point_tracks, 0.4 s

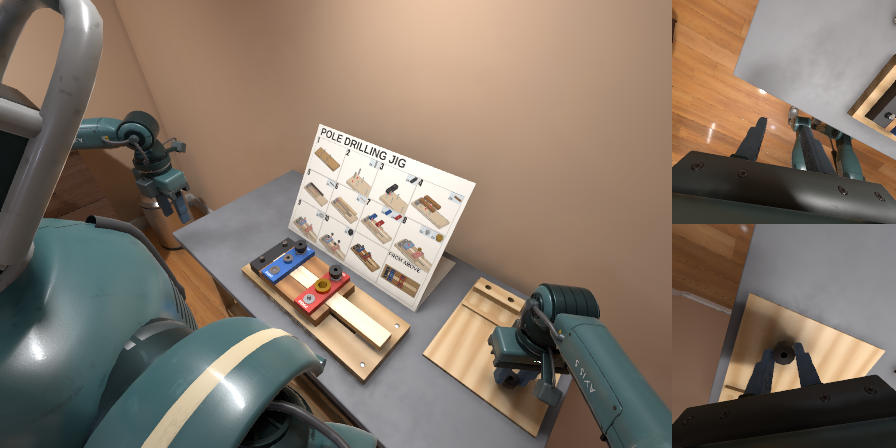R 309 270 567, 2 75 66, -99 -6 11, 29. L -379 -24 760, 2 75 66, 88 30 -37, 47. Base. Camera 618, -2 -75 -66
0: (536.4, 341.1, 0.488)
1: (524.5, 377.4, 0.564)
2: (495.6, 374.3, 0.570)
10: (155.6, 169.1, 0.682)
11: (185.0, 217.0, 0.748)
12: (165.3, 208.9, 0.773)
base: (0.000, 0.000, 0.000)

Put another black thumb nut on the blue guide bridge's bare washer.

0: (495.9, 313.0, 0.490)
1: (481.0, 351.0, 0.570)
2: (469.7, 351.3, 0.570)
10: (155.5, 169.1, 0.682)
11: (184.9, 217.0, 0.748)
12: (165.3, 208.9, 0.773)
